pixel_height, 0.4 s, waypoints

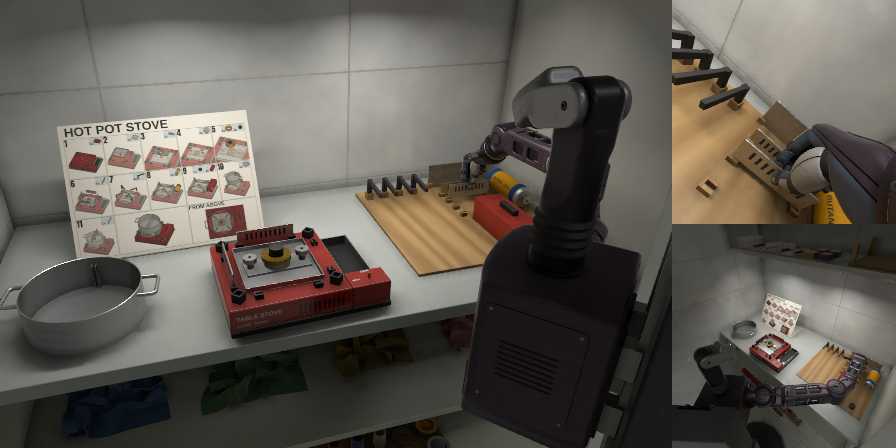R 353 588 1328, -4 100 8, -31 -9 95, 0, tips 12 35 105, 20 46 106, 5 46 106, -8 33 53, -18 33 48. Base. Camera 643, 0 47 88, 100 -1 0

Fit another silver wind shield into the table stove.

R453186076500482499500t501510496i499494498m499495498r500500497l500500497 B500500500
